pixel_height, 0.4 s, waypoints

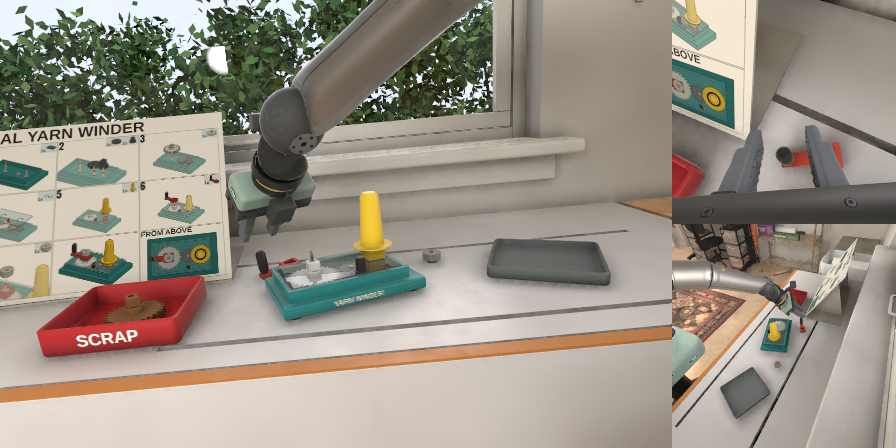R -134 161 644, -38 71 59, 84 -1 54, 36. Camera 242, -2 24 97, 100 9 0

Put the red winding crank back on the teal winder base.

R262258032500500501500
